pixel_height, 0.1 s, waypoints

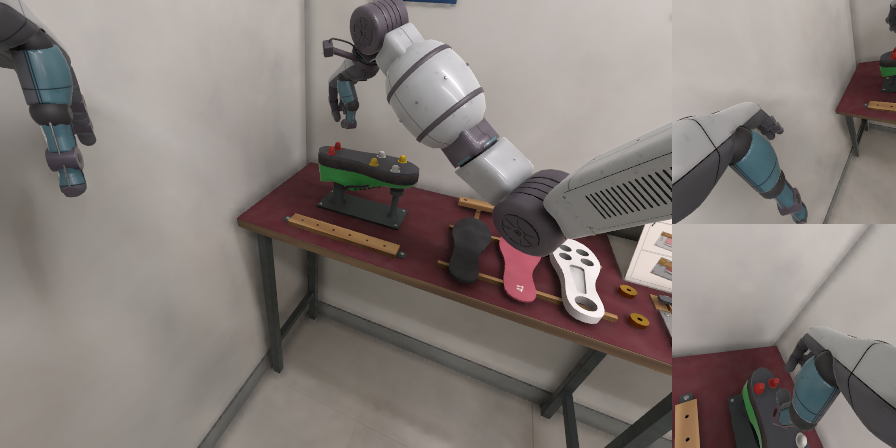R 26 265 808, 1 100 0, -32 0 95, 19, tips 24 31 133, 26 86 135, 9 55 93. L -293 161 352, 0 100 0, 51 0 -86, 119, tips 21 13 152, 30 -130 154, 6 -130 154. Base. Camera 497, 2 58 82, 100 -4 0

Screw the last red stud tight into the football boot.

R346121255499469500501t500500500i500501500m500500500 L074153336500500500500 B500500500
